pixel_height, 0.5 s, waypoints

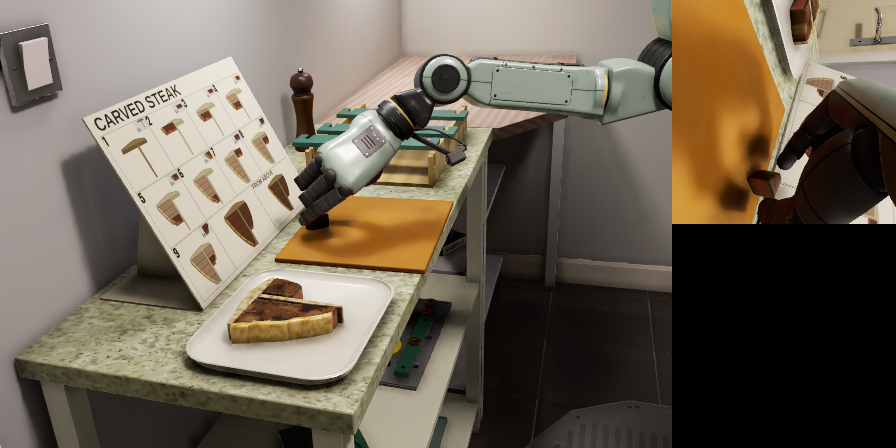R -55 398 987, -60 71 37, -52 0 -85, 19, tips 20 30 149, 20 82 150, 8 53 89, -13 49 79. Camera 437, -3 39 92, 100 7 0

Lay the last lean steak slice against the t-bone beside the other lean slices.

R315214031500500500487t500509499i501489499m500500500r500500500
